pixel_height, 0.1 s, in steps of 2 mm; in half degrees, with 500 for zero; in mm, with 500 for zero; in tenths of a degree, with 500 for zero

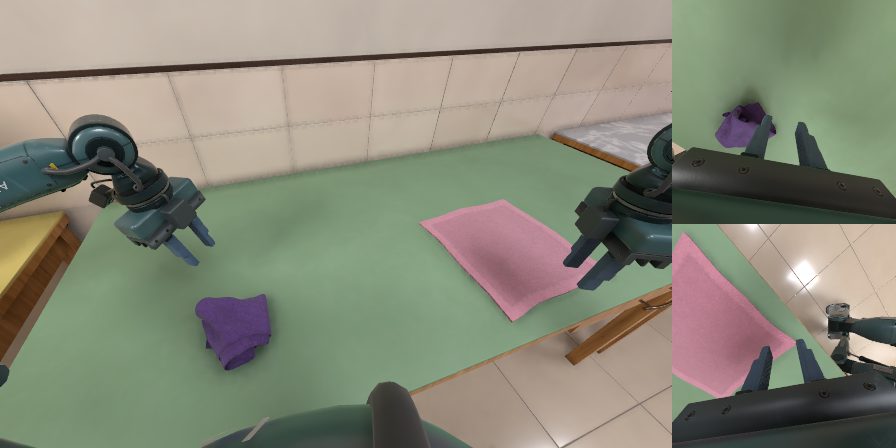R 385 319 263, 1 100 -1, -17 -1 -99, 34. L -245 336 325, 19 98 8, 35 -15 92, 34. Base. Camera 1274, 0 65 76, 100 0 0

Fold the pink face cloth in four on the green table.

R580270477500500500500 L207230474490483516500
